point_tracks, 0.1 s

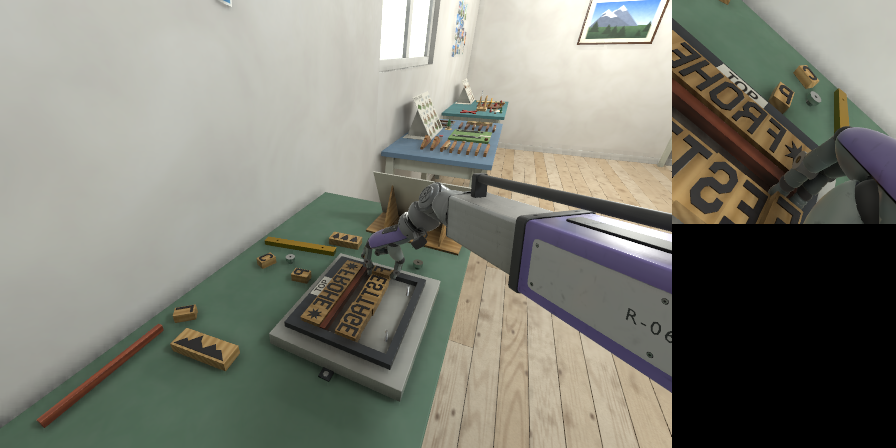R 110 116 782, 2 88 48, -90 -20 40, 40, tips 15 17 122, 24 72 123, 6 72 123, -8 29 64, -17 31 57. Base. Camera 536, -1 -88 -48
0: (382.2, 227.8, 0.725)
1: (391.4, 273.3, 0.771)
2: (368.3, 267.0, 0.794)
3: (0.015, 0.017, 0.122)
4: (0.024, 0.072, 0.123)
5: (0.006, 0.072, 0.123)
6: (-0.008, 0.029, 0.064)
7: (-0.017, 0.031, 0.057)
base: (0.000, 0.000, 0.000)

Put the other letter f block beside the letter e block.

0: (381.9, 229.9, 0.728)
1: (388.2, 274.3, 0.776)
2: (370.9, 269.6, 0.794)
3: (0.017, 0.036, 0.117)
4: (0.023, 0.061, 0.122)
5: (0.006, 0.062, 0.120)
6: (-0.008, 0.029, 0.063)
